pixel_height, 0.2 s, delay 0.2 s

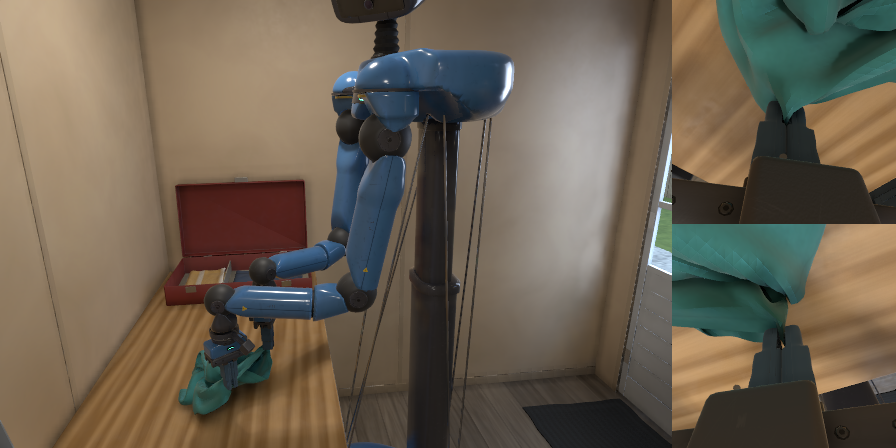R -207 668 1120, 1 100 0, 9 0 100, 4. L -276 670 948, 2 100 1, 78 -2 62, 5. Base. Camera 785, -1 27 96, 100 2 0

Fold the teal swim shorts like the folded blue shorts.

R268341120501500500496 L230381117500498500495 B500500500
